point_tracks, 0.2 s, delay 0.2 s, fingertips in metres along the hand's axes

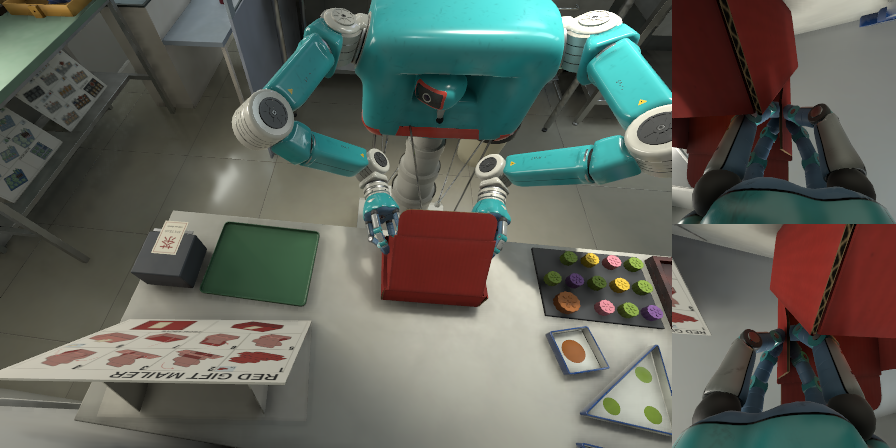R 115 53 701, 14 90 -41, 80 -34 -49, 2, tips 0 -6 122, 10 0 123, 0 9 122, -9 0 124. L 317 66 687, -29 88 -38, 83 43 36, 1, tips 0 7 122, 9 0 123, 0 -8 122, -10 0 123. Base. Camera 732, -4 -52 -85
0: (377.2, 199.3, 0.750)
1: (383.3, 248.8, 0.706)
2: (392.0, 245.8, 0.696)
3 thumb: (0.000, -0.006, 0.122)
4 index: (0.010, 0.000, 0.123)
5 middle: (0.000, 0.009, 0.122)
6 ring: (-0.009, 0.000, 0.124)
10: (489.6, 205.6, 0.732)
11: (486.8, 255.8, 0.690)
12: (480.2, 251.9, 0.683)
13 thumb: (0.000, 0.007, 0.122)
14 index: (0.009, 0.000, 0.123)
15 middle: (0.000, -0.008, 0.122)
16 ring: (-0.010, 0.000, 0.123)
base: (0.000, 0.000, 0.000)

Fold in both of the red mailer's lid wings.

0: (377.2, 200.4, 0.755)
1: (385.9, 248.8, 0.708)
2: (394.0, 245.7, 0.699)
3 thumb: (0.000, 0.004, 0.116)
4 index: (-0.007, 0.000, 0.113)
5 middle: (0.000, -0.004, 0.114)
6 ring: (0.010, 0.000, 0.113)
10: (488.1, 206.6, 0.738)
11: (484.0, 255.6, 0.694)
12: (477.6, 251.7, 0.687)
13 thumb: (0.001, -0.001, 0.117)
14 index: (-0.008, 0.003, 0.113)
15 middle: (0.000, 0.007, 0.113)
16 ring: (0.008, 0.000, 0.113)
